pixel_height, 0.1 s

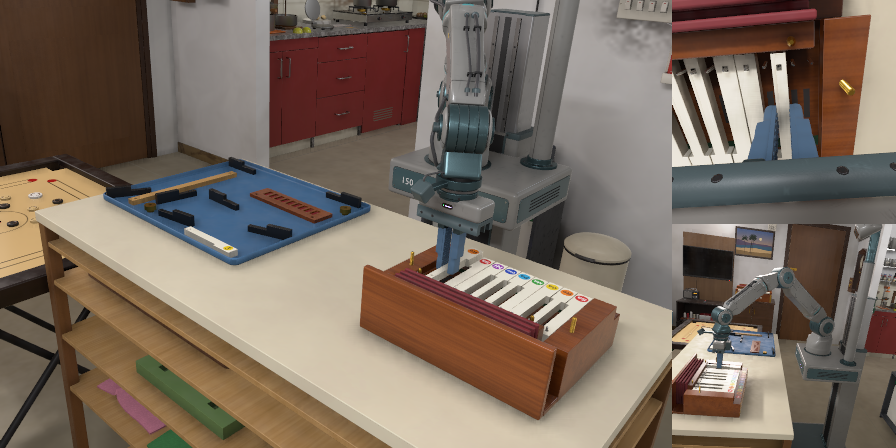R 202 453 911, 0 100 0, -74 0 68, 10. Base. Camera 551, 2 39 92, 100 -4 0

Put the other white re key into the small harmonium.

R447266092500501500490 B500500500
